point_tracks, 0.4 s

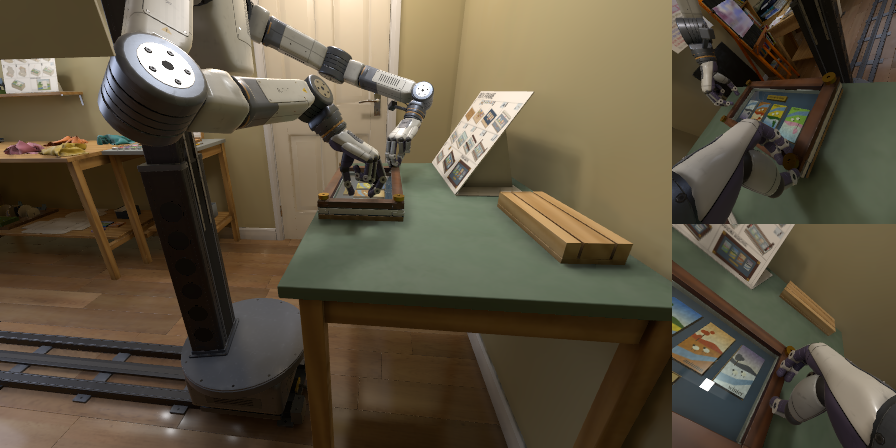R 58 -78 696, 2 92 40, 99 4 -14, 30, tips 15 25 124, 24 70 125, 6 70 125, -10 40 65, -21 39 58. L 200 -202 995, 3 91 40, 70 -31 65, 18, tips 20 -29 124, 24 -66 126, 5 -58 124, -10 -42 56, -22 -42 51. Base. Camera 1078, -3 -92 -40
0: (360.9, 135.3, 0.648)
1: (349.4, 188.9, 0.699)
2: (371.1, 189.5, 0.692)
3: (0.015, 0.025, 0.124)
4: (0.024, 0.070, 0.125)
5: (0.006, 0.070, 0.125)
6: (-0.010, 0.040, 0.065)
7: (-0.021, 0.039, 0.058)
10: (397.8, 123.1, 0.947)
11: (399.1, 160.4, 1.007)
12: (392.5, 162.4, 0.983)
13: (0.020, -0.029, 0.124)
14: (0.024, -0.066, 0.126)
15: (0.005, -0.058, 0.124)
16: (-0.010, -0.042, 0.056)
17: (-0.022, -0.042, 0.051)
base: (0.000, 0.000, 0.000)

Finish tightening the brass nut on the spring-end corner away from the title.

0: (352.3, 123.6, 0.642)
1: (341.1, 179.6, 0.687)
2: (364.0, 178.0, 0.693)
3: (0.015, 0.023, 0.124)
4: (0.023, 0.071, 0.125)
5: (0.006, 0.071, 0.125)
7: (-0.021, 0.039, 0.059)
10: (395.2, 114.4, 0.939)
11: (398.9, 152.1, 1.004)
12: (387.7, 154.8, 0.971)
13: (0.017, -0.022, 0.124)
14: (0.024, -0.072, 0.125)
15: (0.006, -0.074, 0.125)
16: (-0.010, -0.040, 0.062)
17: (-0.022, -0.041, 0.055)
